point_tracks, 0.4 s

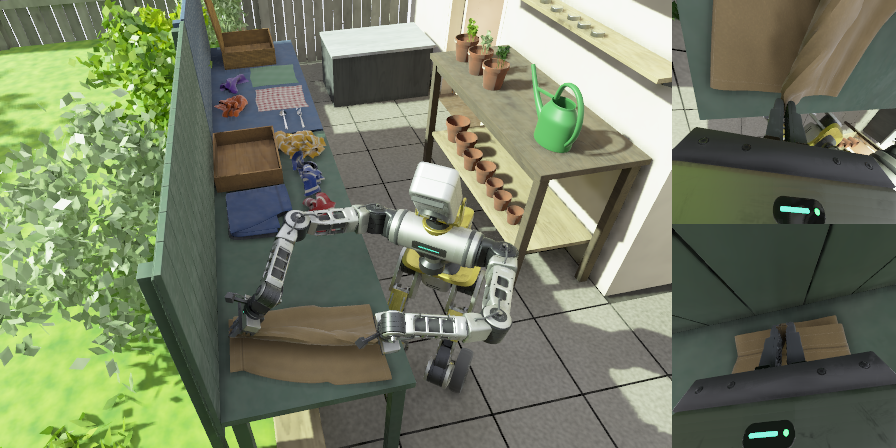R -320 334 1495, -60 62 51, -18 -72 67, 8. L 136 346 1439, -6 41 91, -21 -90 39, 4. Base. Camera 2112, -3 -75 -66
0: (251.8, 310.0, 1.433)
1: (232.5, 334.2, 1.485)
2: (232.2, 326.3, 1.504)
10: (386.7, 330.2, 1.330)
11: (379.4, 334.5, 1.444)
12: (381.3, 342.4, 1.434)
base: (0.000, 0.000, 0.000)

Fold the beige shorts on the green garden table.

0: (251.9, 314.0, 1.426)
1: (232.5, 337.0, 1.482)
2: (232.3, 329.3, 1.499)
10: (388.2, 336.0, 1.325)
11: (380.6, 338.9, 1.439)
12: (382.2, 345.6, 1.432)
